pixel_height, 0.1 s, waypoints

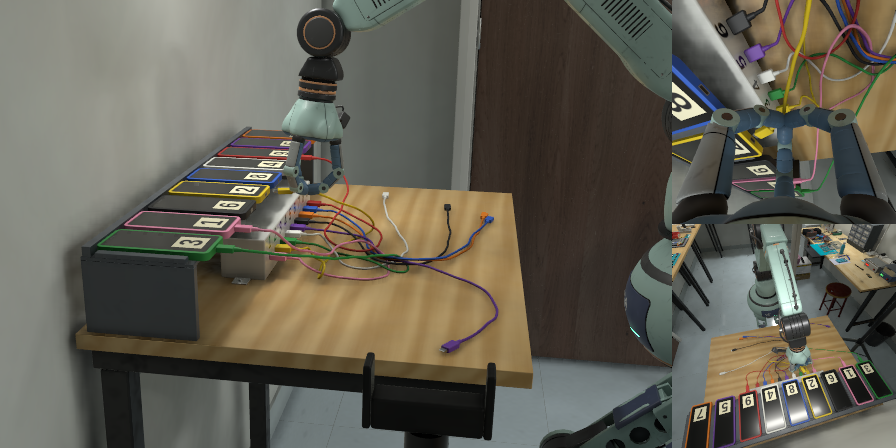R -47 365 1282, -12 99 -9, 49 -2 -87, 0, tips 0 -7 133, 7 4 133, -6 4 134. Base. Camera 474, 0 31 95, 100 -1 0

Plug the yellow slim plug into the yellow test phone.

R300194109497499496514t500517485i479487478m522486477 B501500500
